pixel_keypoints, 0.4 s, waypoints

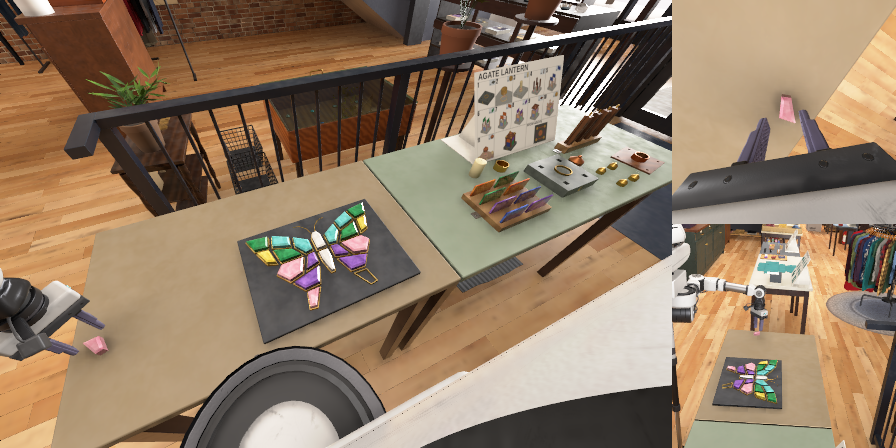R -495 220 498, 1 65 76, -43 69 -58, 42. Base. Camera 573, 0 -65 -76

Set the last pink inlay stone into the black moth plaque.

R189635508261647506230692507 B500501500
